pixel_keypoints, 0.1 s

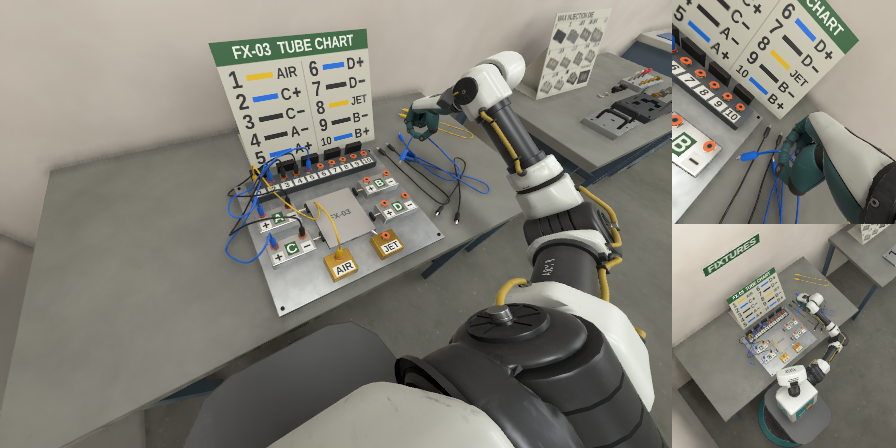R 218 -242 626, -7 54 84, -56 -72 41, 0, tips 18 40 106, 20 49 107, 7 44 63, -10 43 56, -22 42 51. Base. Head -27 48. Camera 487, 7 -54 -84

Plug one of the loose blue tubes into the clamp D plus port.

R597300496581371493574363499t503521485i505480484m500500501r500500499l501499500 B500500500
